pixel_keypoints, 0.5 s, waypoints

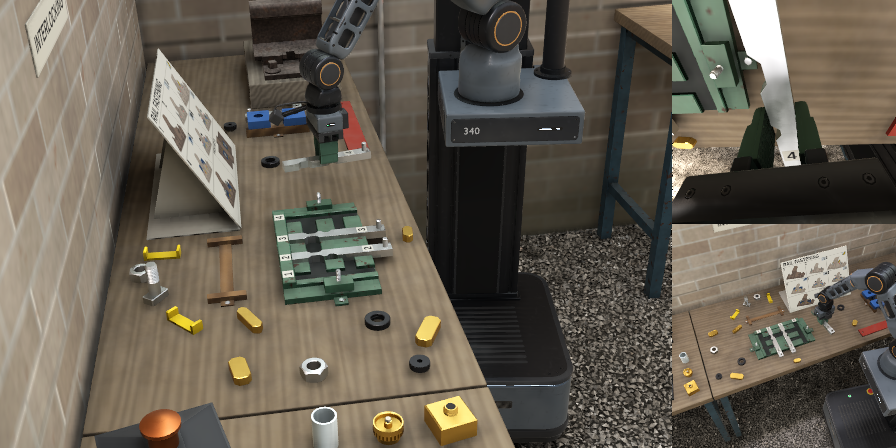R -20 -148 1839, 5 87 49, -28 -46 84, 24. Base. Camera 874, -4 -87 -49

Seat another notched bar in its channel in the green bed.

R492360450496444457495438447 B500500500
